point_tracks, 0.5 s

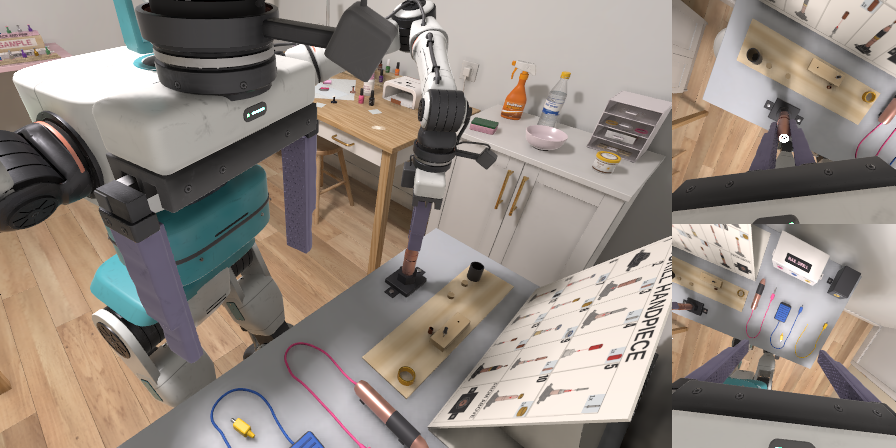R -72 48 313, -4 79 61, -52 51 -69, 128. L 155 30 736, -4 79 61, -19 59 -78, 22. Base. Camera 588, 4 -79 -61
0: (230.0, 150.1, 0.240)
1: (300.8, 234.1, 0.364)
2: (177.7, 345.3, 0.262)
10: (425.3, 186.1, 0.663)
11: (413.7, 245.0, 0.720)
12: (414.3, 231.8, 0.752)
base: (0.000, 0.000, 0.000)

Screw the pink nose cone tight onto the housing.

0: (230.2, 150.4, 0.240)
1: (300.9, 234.3, 0.364)
2: (177.8, 345.5, 0.262)
10: (425.0, 186.7, 0.663)
11: (409.3, 239.5, 0.734)
12: (418.5, 237.8, 0.739)
